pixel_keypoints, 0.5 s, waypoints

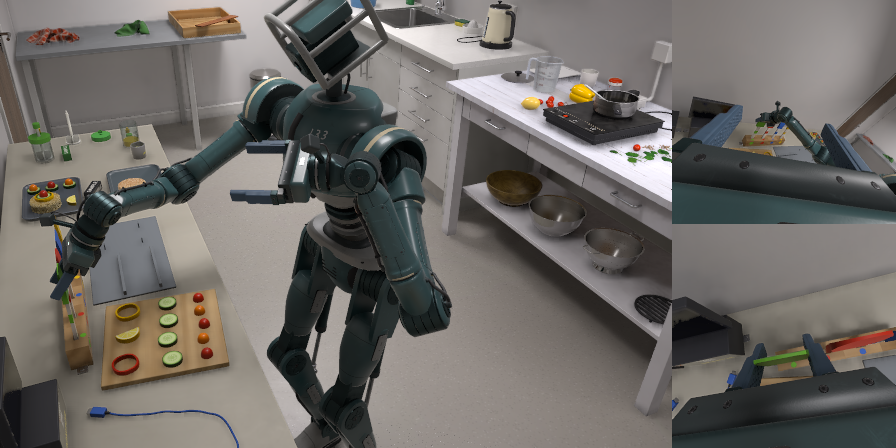R -609 135 1320, -56 80 20, -39 -47 79, 51. L -160 -94 1076, -99 -2 17, 13 -76 64, 110. Base. Camera 1804, 0 -86 -51

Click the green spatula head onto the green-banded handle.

R250539510226615517226593508 L474421500416383500400459500 B500500500
